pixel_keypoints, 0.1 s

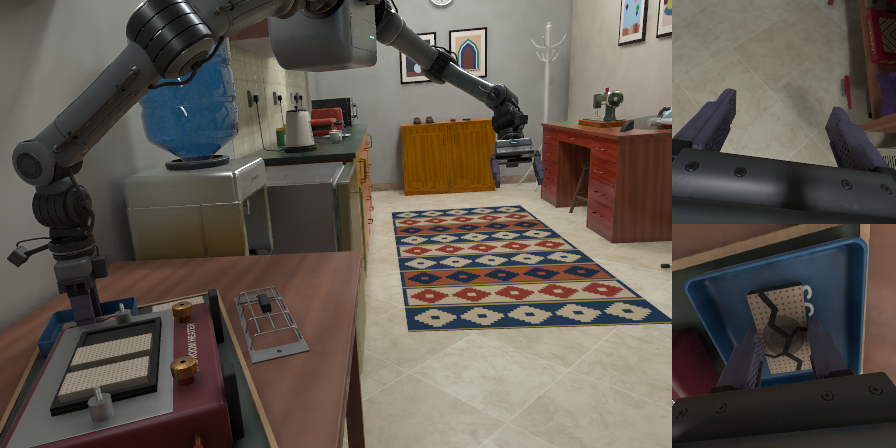R -434 171 836, 8 96 25, -31 -22 92, 46. L 477 -115 1235, -5 84 -54, -98 6 18, 94. Base. Camera 378, -8 -96 -25

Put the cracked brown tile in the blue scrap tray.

R240552501253658504258637498 L674381500 B500500500
